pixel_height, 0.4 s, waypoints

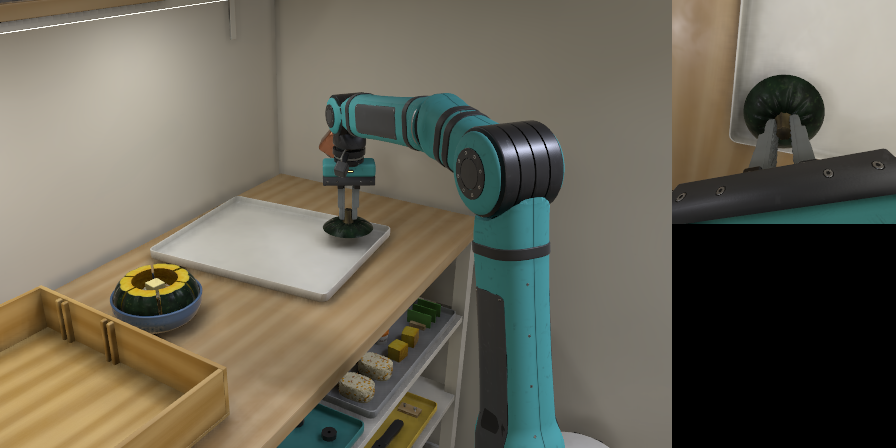R 32 598 1364, 0 100 0, -100 0 -3, 16. Base. Camera 668, 0 42 91, 100 -1 0

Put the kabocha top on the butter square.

R316196133500482500484 B500500500
